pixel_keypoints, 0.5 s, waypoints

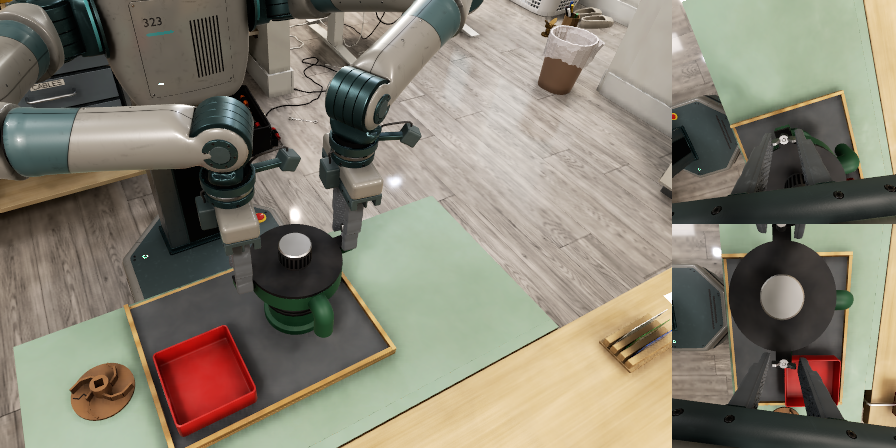R -147 74 775, -5 69 72, 34 69 -64, 44. L 15 15 844, -6 70 72, 34 69 -64, 35. Base. Camera 781, 5 -70 -72

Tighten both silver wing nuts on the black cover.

R397489500405553494403588506 L513432499508527502506497498 B500500500
